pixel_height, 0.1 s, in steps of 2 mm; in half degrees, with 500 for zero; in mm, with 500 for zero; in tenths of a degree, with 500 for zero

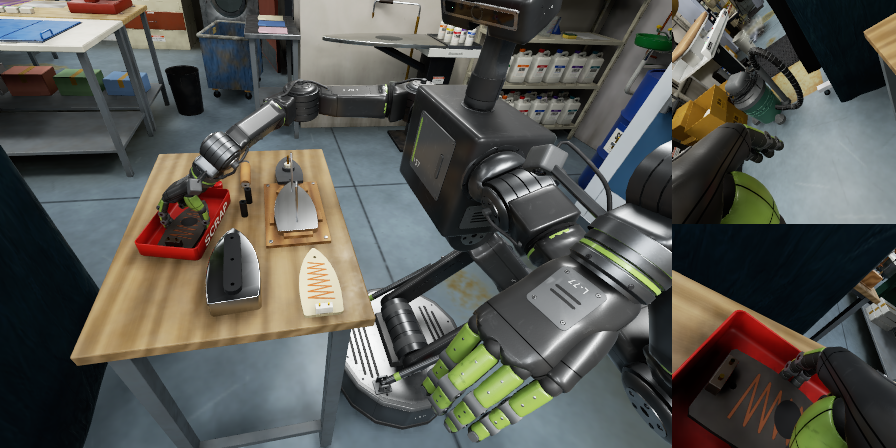R -326 538 600, -1 100 -3, -100 -1 8, 78, tips 14 1 125, 24 94 125, 6 93 125, -10 43 56, -22 42 51. L 164 308 153, -1 100 0, 89 1 45, 96, tips 15 12 123, 21 -106 124, 4 -106 125, -13 -107 122, -28 -104 102. Base. Camera 1406, 4 65 76, 100 -6 0

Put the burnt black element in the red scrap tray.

R187223434500500500485t502526499i499485500m500491500r500499501l500500500 L479365549 B500500500
